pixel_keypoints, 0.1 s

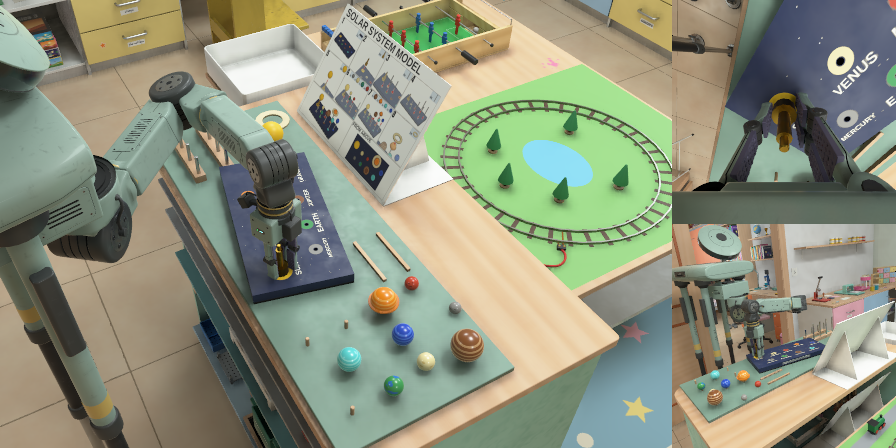R -107 77 1329, 0 72 69, 61 -55 58, 28. Base. Camera 1029, 0 -73 -69

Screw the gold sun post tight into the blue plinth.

R440490500432572497455545503 B500500500
